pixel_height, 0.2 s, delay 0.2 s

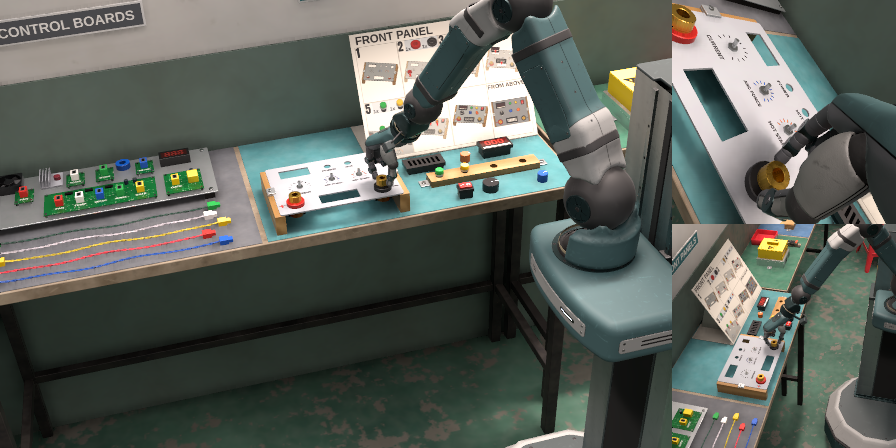R 34 1040 1707, 0 100 -1, -62 1 79, 15, tips 13 27 124, 17 70 125, 7 45 69. Base. Camera 1117, -4 56 83, 100 6 0

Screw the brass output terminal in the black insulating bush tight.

R382176078500500500485t488511499i512490499m500500499 B500500500
